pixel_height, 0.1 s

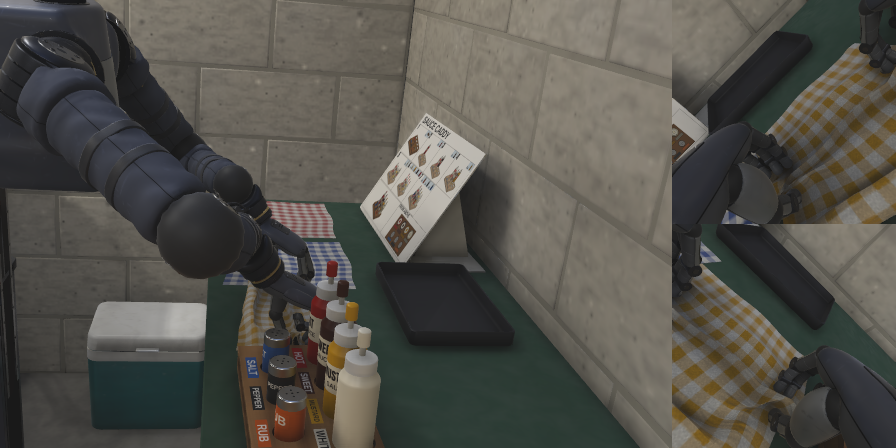R -14 591 1109, 3 100 2, 95 -3 31, 19, tips 16 33 123, 24 66 125, 6 67 125, -10 40 65, -22 39 59. L -46 590 1305, 3 100 -1, -100 3 4, 26, tips 16 -28 124, 21 -69 126, 4 -69 125, -12 -69 122, -27 -71 109. Base. Camera 605, 3 33 94, 100 -9 0

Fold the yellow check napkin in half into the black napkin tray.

R296340010500500501510t498491503i500501501m500499501r500500501l500500500 L284290010500500501485t500487497i500509498m500504499r500506500l500506500 B500500500
